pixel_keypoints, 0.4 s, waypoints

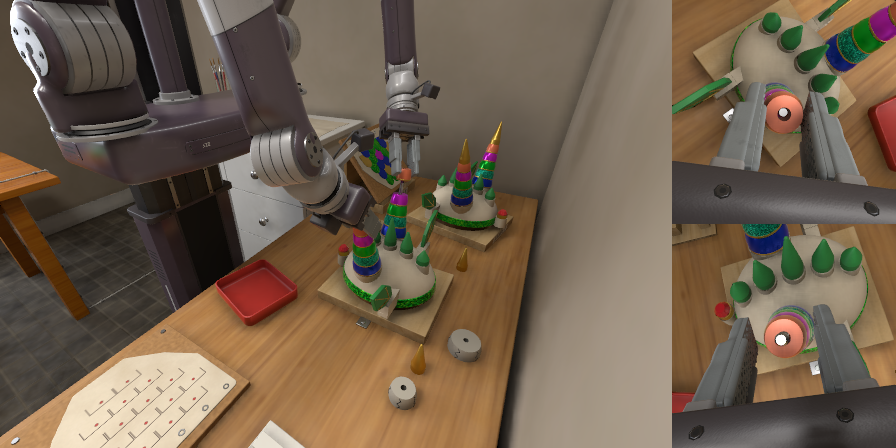R 43 -1 531, 43 34 84, 79 32 -53, 43. L 145 -114 653, 0 99 -15, -97 -4 -24, 29. Base. Camera 1251, -3 -86 -51

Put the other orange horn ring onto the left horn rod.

R492454499509489499539507499 L563359512561437519570438509 B500500500
